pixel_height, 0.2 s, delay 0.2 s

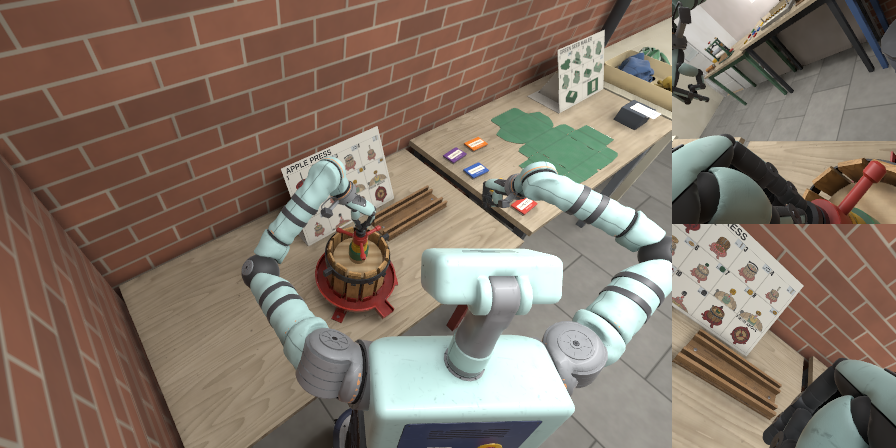R 446 759 723, 0 100 0, -33 0 94, 0, tips 18 37 68, 14 40 105, 5 37 63. L 93 786 656, -1 100 0, -100 -1 0, 0, tips 13 -36 104, 18 -44 106, 4 -41 105. Base. Camera 1092, 2 76 65, 100 -3 0

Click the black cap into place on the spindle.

R485204333500500500500t501501500i500501500m500500500 L360228296t501488495i499508496m500504498 B500500500
